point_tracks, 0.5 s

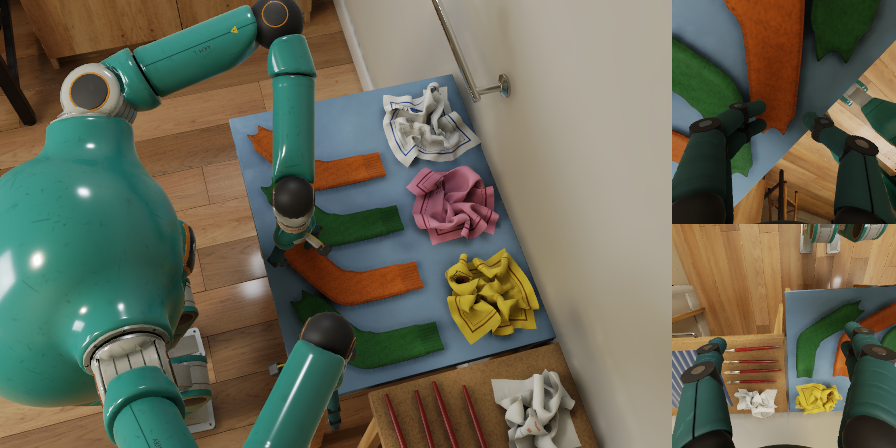R -22 249 1221, -5 41 91, -27 -89 38, 126, tips 0 -75 146, 12 74 147, -12 74 147. L -82 52 1478, -5 41 91, -68 66 -33, 40, tips 0 29 145, 12 -27 146, -12 -28 146. Base. Camera 2180, 5 -41 -91
0: (324.0, 358.4, 1.112)
1: (333.4, 420.8, 1.193)
2: (310.1, 334.0, 1.249)
3: (0.000, -0.075, 0.146)
4: (0.012, 0.074, 0.147)
5: (-0.012, 0.074, 0.147)
10: (292.9, 224.4, 1.369)
11: (282.5, 259.6, 1.468)
12: (303.5, 239.3, 1.488)
13: (0.000, 0.029, 0.145)
14: (0.012, -0.027, 0.146)
15: (-0.012, -0.028, 0.146)
base: (0.000, 0.000, 0.000)

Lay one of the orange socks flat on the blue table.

0: (325.2, 359.2, 1.112)
1: (333.7, 421.1, 1.194)
2: (311.2, 333.9, 1.249)
10: (291.6, 225.8, 1.372)
11: (281.5, 261.1, 1.471)
12: (302.9, 240.8, 1.491)
14: (0.012, -0.028, 0.146)
